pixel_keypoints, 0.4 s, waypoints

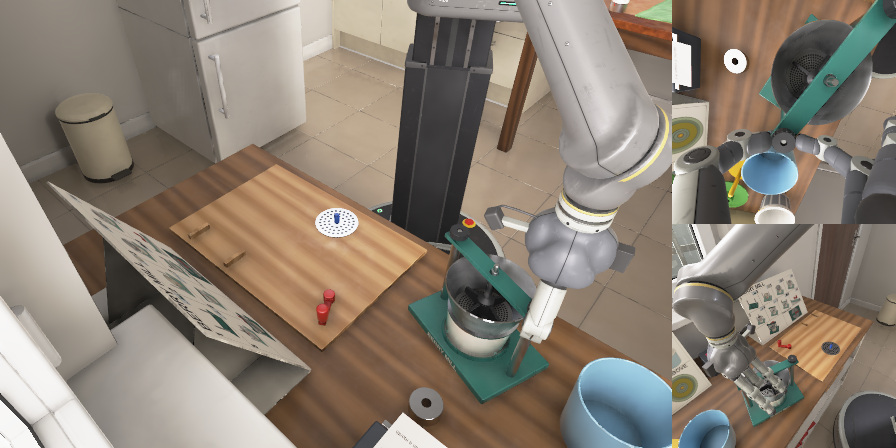R 281 121 664, 0 74 67, 50 -59 64, 27, tips 0 -27 158, 30 124 157, 0 24 161, -30 125 157. Base. Camera 1461, -1 -74 -68

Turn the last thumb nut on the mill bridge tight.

R727539501693636513707620489t500505497i500491507m500489495r500491507 B500500500
